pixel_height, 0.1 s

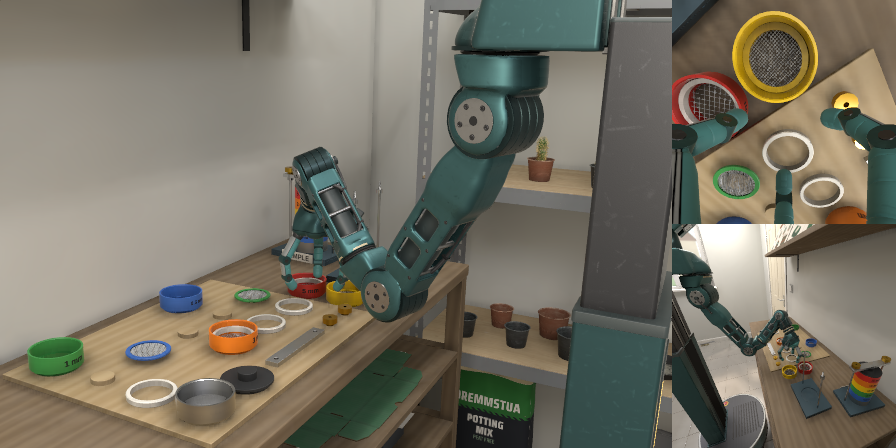R -32 448 1310, 0 100 0, -4 0 -100, 82, tips 0 -49 152, 42 25 152, -43 25 152. Base. Camera 509, 0 25 97, 100 -2 0

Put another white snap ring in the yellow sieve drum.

R302283056500482500501t500500500i501501500m499501500
